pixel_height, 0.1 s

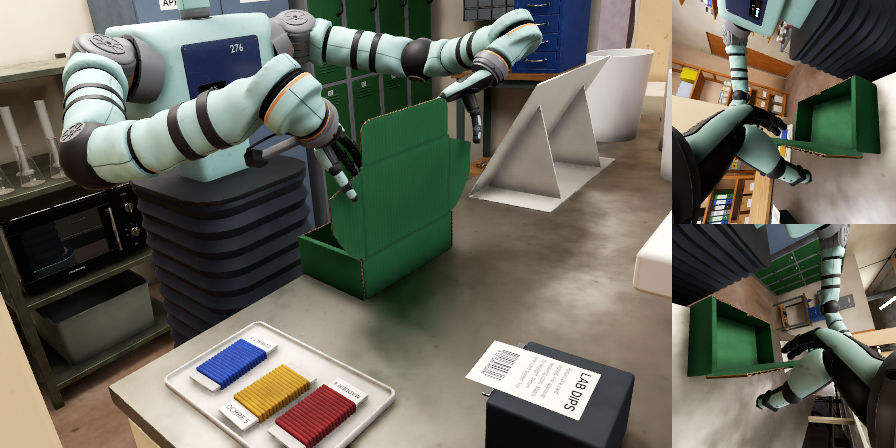R 3 245 728, 42 90 9, 11 -15 98, 67, tips 12 0 105, 18 79 106, 3 80 105. L 187 239 905, -12 90 -41, 99 15 4, 65, tips 13 -1 105, 18 -78 106, 3 -79 105. Base. Camera 456, -4 39 92, 100 9 0

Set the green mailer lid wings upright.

R355191190501503501494t500507500i500497500m500498500 L452149192500496501497t500499499i500501500m500501500 B500500500
